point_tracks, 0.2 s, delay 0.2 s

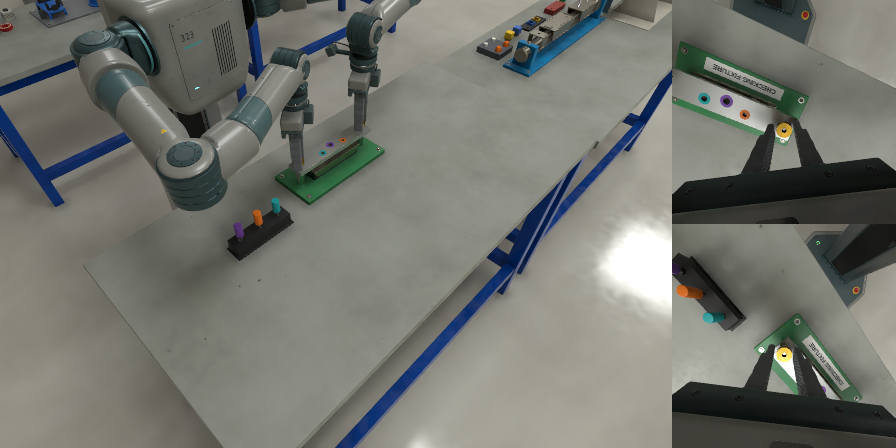R -96 -163 1139, 1 66 75, 4 -75 66, 34. L 68 -285 1246, 0 66 75, 24 -73 64, 34. Base. Camera 843, 0 -66 -75
0: (293.7, 120.1, 1.048)
1: (296.2, 166.3, 1.121)
2: (298.2, 152.3, 1.156)
10: (360.9, 82.3, 1.155)
11: (361.2, 115.2, 1.263)
12: (357.3, 126.5, 1.229)
base: (0.000, 0.000, 0.000)

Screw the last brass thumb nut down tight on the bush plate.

0: (294.1, 120.1, 1.049)
1: (303.6, 164.9, 1.125)
2: (291.4, 154.0, 1.153)
10: (361.2, 82.2, 1.156)
11: (354.7, 115.6, 1.262)
12: (364.1, 126.0, 1.230)
